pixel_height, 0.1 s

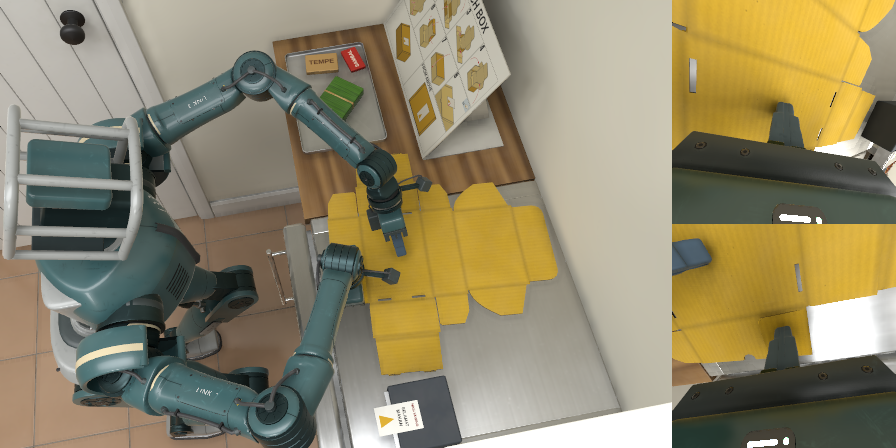R -2 1241 473, 9 98 15, 11 14 -98, 0. L 98 1245 558, 25 87 -43, 10 -46 -88, 0. Base. Camera 1262, -3 89 45, 100 3 0

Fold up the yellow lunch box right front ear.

R354287026499499501500 L398254000501501502501 B500500500
